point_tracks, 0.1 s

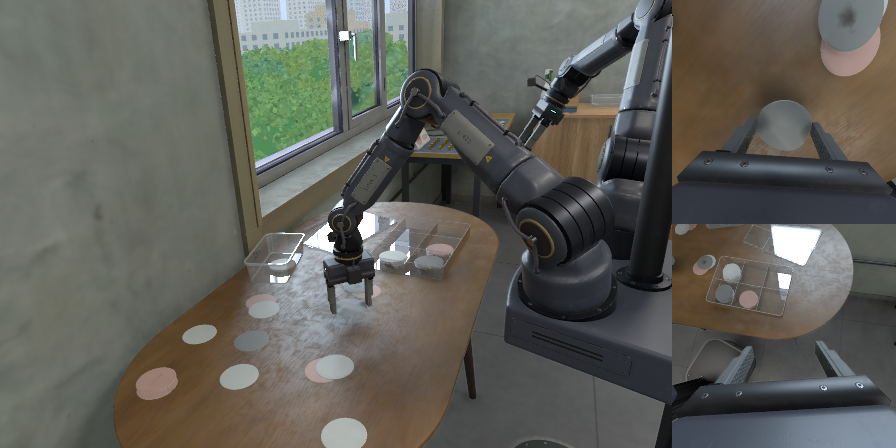R 570 -251 1444, -45 79 41, 18 -38 91, 88. L 36 191 1153, 6 93 37, 95 -17 26, 78. Base. Camera 1398, -6 -93 -37
0: (551.2, 103.2, 1.394)
1: (529.1, 143.1, 1.395)
2: (522.5, 135.2, 1.494)
10: (347.4, 257.8, 1.108)
11: (369.1, 298.8, 1.165)
12: (330.5, 307.4, 1.140)
base: (0.000, 0.000, 0.000)

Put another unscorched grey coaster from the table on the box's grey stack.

0: (551.2, 103.2, 1.395)
1: (529.1, 143.2, 1.395)
2: (522.5, 135.2, 1.494)
10: (361.9, 245.8, 1.137)
11: (382.4, 286.4, 1.194)
12: (345.1, 294.5, 1.168)
